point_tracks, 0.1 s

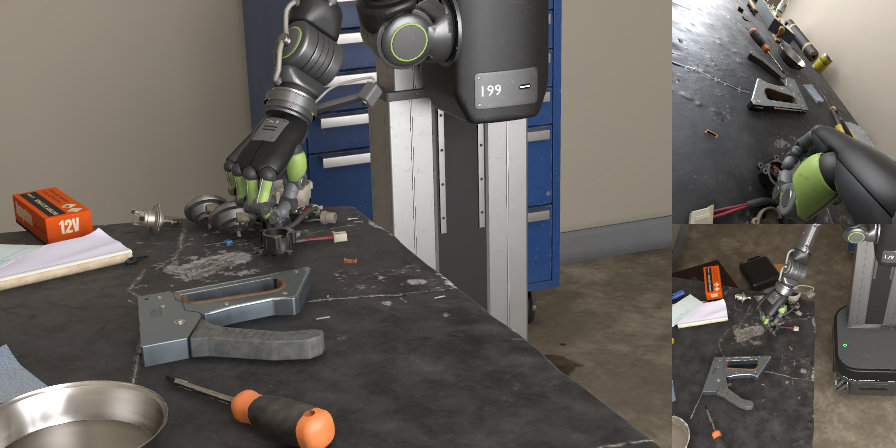R -71 -3 1346, 5 95 29, -55 27 -79, 0, tips 18 43 97, 22 59 96, 6 50 68, -12 46 61, -26 44 56. Camera 429, -5 -95 -30
0: (269.0, 122.6, 1.311)
1: (280.8, 218.3, 1.354)
2: (270.9, 222.8, 1.338)
3: (0.018, 0.043, 0.097)
4: (0.022, 0.059, 0.096)
5: (0.006, 0.050, 0.068)
6: (-0.012, 0.046, 0.061)
7: (-0.026, 0.044, 0.056)

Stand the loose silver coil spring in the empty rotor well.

0: (268.1, 128.3, 1.313)
1: (279.7, 223.8, 1.356)
2: (269.8, 228.3, 1.340)
3: (0.019, 0.045, 0.096)
4: (0.022, 0.057, 0.095)
7: (-0.026, 0.044, 0.057)
